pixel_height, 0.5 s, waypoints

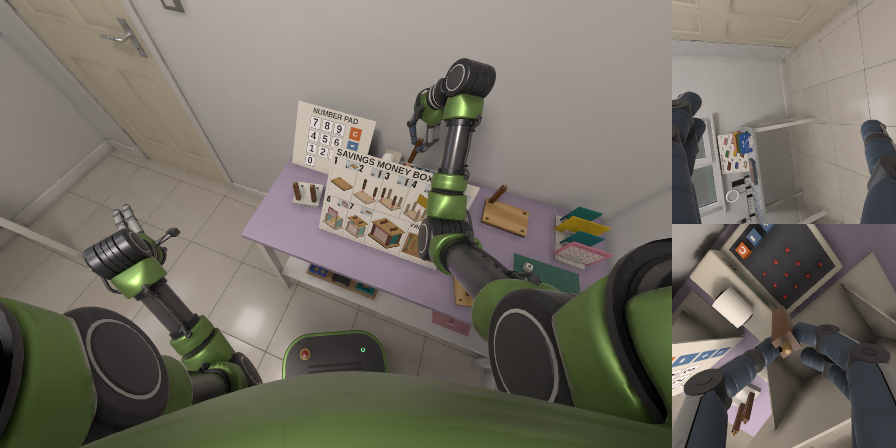R 244 543 583, 0 100 0, 52 0 -86, 12, tips 0 -11 146, 12 16 148, -12 21 146. L -515 605 312, -58 44 69, 28 90 -34, 126, tips 0 75 145, 12 -74 147, -12 -74 147. Base. Head -4 61. Camera 806, 0 87 49, 100 0 0

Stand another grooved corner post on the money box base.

R491160247498497496488t500505498i500494498m500500500 L143231201 B500500500
